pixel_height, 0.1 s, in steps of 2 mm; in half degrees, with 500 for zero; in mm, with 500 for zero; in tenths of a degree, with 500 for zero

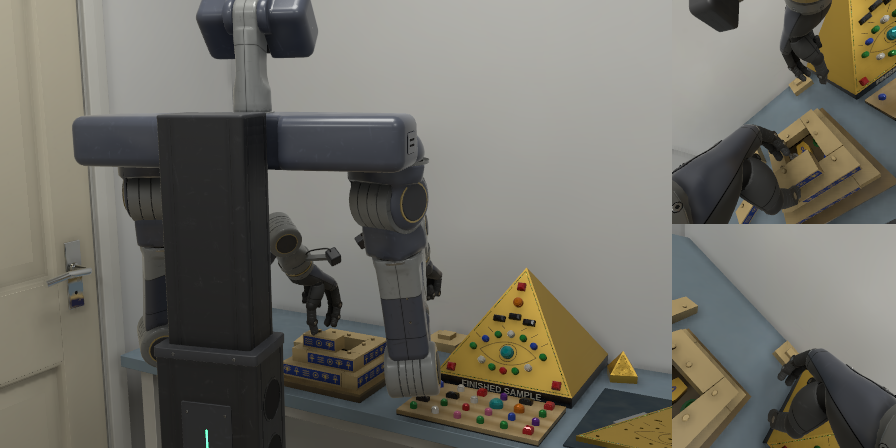R 155 492 1635, 0 100 0, 31 0 95, 42, tips 15 18 124, 24 75 125, 6 75 125, -10 41 66, -22 39 59. L -36 499 1590, 0 100 1, -53 1 -84, 44, tips 15 -17 124, 23 -77 125, 7 -77 125, -10 -40 66, -22 -39 58. Base. Camera 1423, 0 18 98, 100 2 0

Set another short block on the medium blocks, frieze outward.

R413312466500500500501t500499500i500500500m500501500r500500500l500500500 L319317468500502500501t500500500i500500500m500499500r500500500l501500501
